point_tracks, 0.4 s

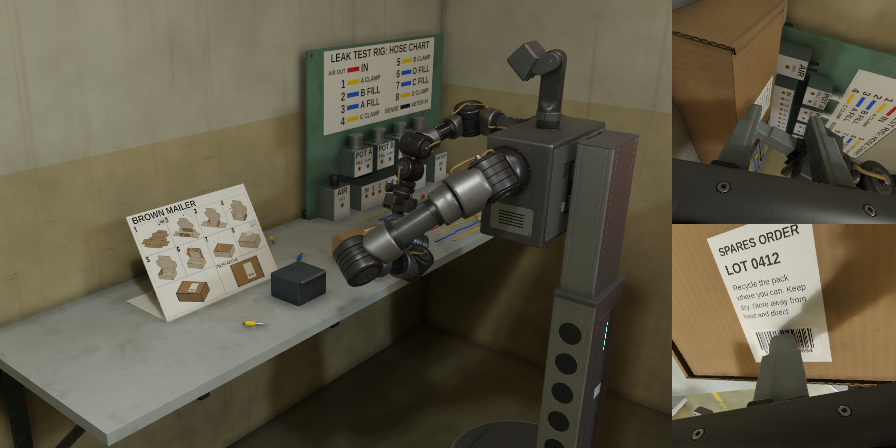R 182 26 2353, -24 96 14, 73 9 67, 0. L 142 27 2219, -33 -13 94, -6 -99 -15, 40. Base. Camera 1721, 1 -94 -34
0: (401.1, 195.2, 2.335)
1: (389.3, 230.9, 2.346)
2: (393.6, 231.4, 2.359)
10: (397.9, 237.7, 2.106)
11: (381.2, 222.3, 2.214)
12: (382.3, 241.8, 2.223)
base: (0.000, 0.000, 0.000)

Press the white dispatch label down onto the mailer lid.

0: (410.7, 179.0, 2.338)
1: (394.8, 214.1, 2.335)
2: (407.3, 215.9, 2.375)
10: (397.7, 237.7, 2.107)
11: (381.1, 222.2, 2.214)
12: (382.2, 241.7, 2.224)
